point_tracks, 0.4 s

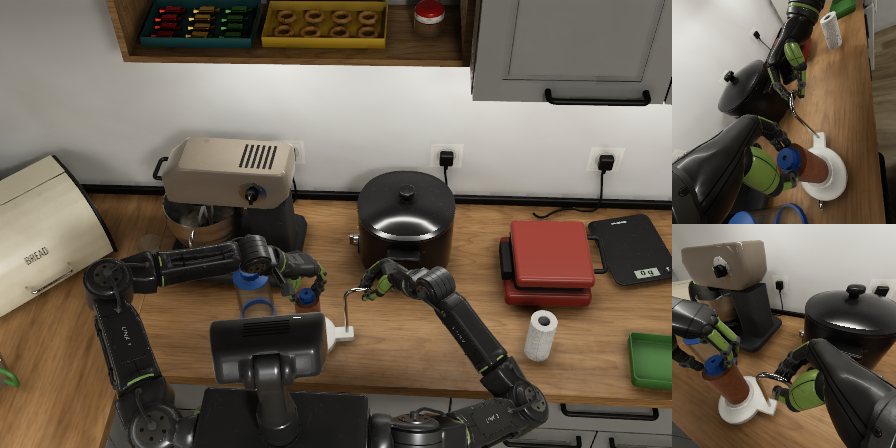R 69 154 1839, -61 56 56, -5 -74 67, 10, tips 15 34 124, 23 59 126, 6 59 125, -10 40 66, -21 39 60. L -68 159 1832, 4 68 74, -83 43 -35, 38, tips 15 -21 124, 24 -73 126, 6 -74 125, -10 -40 66, -21 -40 59. Camera 1637, -4 -67 -74
0: (399.8, 262.7, 1.771)
1: (365.8, 295.9, 1.829)
2: (364.8, 285.4, 1.849)
3: (0.015, 0.034, 0.124)
4: (0.023, 0.059, 0.126)
5: (0.006, 0.059, 0.125)
6: (-0.010, 0.040, 0.066)
7: (-0.021, 0.039, 0.060)
10: (301.5, 258.9, 1.744)
11: (294.1, 298.7, 1.822)
12: (315.7, 287.1, 1.843)
13: (0.015, -0.021, 0.124)
14: (0.024, -0.073, 0.126)
15: (0.006, -0.074, 0.125)
16: (-0.010, -0.040, 0.066)
17: (-0.021, -0.040, 0.059)

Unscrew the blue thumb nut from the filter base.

0: (399.7, 262.7, 1.771)
1: (365.7, 295.9, 1.829)
2: (364.7, 285.5, 1.849)
4: (0.023, 0.060, 0.125)
5: (0.006, 0.058, 0.125)
10: (301.8, 258.5, 1.745)
11: (292.8, 292.1, 1.835)
12: (318.1, 292.8, 1.831)
13: (0.015, -0.020, 0.124)
14: (0.024, -0.073, 0.125)
16: (-0.010, -0.040, 0.065)
